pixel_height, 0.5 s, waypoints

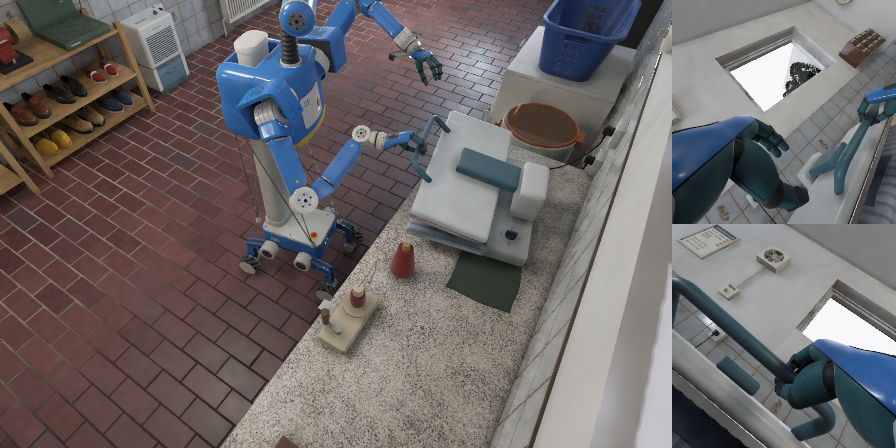R 297 1025 1175, 78 57 -26, 54 -82 -19, 0, tips 16 51 120, 21 62 124, 4 55 123. L 360 918 1479, 34 70 -62, -35 71 61, 58, tips 15 -10 124, 21 -83 125, 4 -83 125. Base. Camera 1256, -1 77 63, 100 1 0

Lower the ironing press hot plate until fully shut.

R418158199500500500500t501512494i499486495m500498499 L430079339500500500501t500500500i501500500 B500500500
